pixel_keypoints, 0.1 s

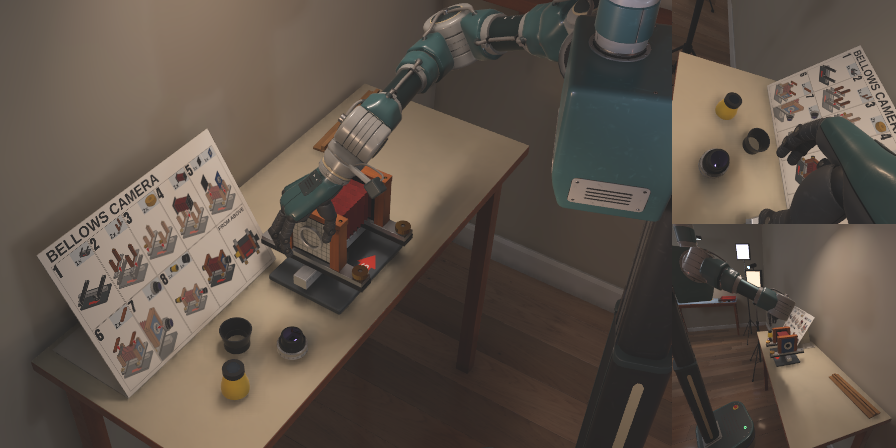R -50 31 1580, -1 72 69, -93 25 -26, 56, tips 15 12 125, 24 83 126, 6 82 125, -10 40 66, -22 39 60. Base. Camera 1293, 0 -74 -67

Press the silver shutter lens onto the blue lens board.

R459502506484571504439584506t500500500i500500500m500500500r500500499l500500500 B500500500
